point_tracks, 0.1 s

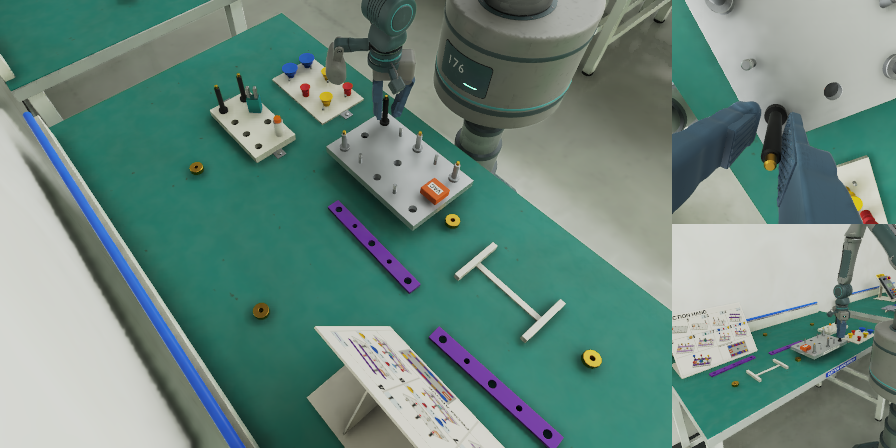R 102 -252 1052, 3 54 84, -100 1 3, 22. Base. Camera 1652, -3 -54 -84
0: (383.5, 66.0, 0.951)
1: (389.8, 110.1, 1.051)
2: (371.2, 110.3, 1.053)
base: (0.000, 0.000, 0.000)

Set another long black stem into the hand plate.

0: (384.4, 52.8, 0.924)
1: (390.8, 99.4, 1.024)
2: (371.7, 99.6, 1.026)
